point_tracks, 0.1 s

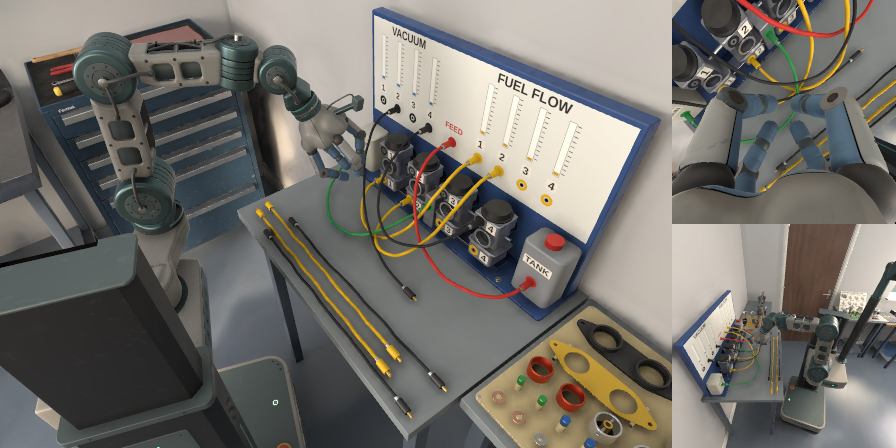R 32 -126 962, 53 60 60, -70 71 -9, 28, tips 0 -24 158, 23 0 157, 0 24 157, -24 0 157. Base. Camera 800, -7 -72 -70
0: (319.6, 125.3, 0.890)
1: (357.5, 157.8, 0.964)
2: (342.1, 173.2, 0.960)
3: (0.000, -0.024, 0.158)
4: (0.023, 0.000, 0.157)
5: (0.000, 0.024, 0.157)
6: (-0.024, 0.000, 0.157)
base: (0.000, 0.000, 0.000)

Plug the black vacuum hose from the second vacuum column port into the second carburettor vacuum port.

0: (323.8, 141.7, 0.861)
1: (360.8, 180.6, 0.927)
2: (341.8, 193.7, 0.926)
4: (0.024, 0.000, 0.157)
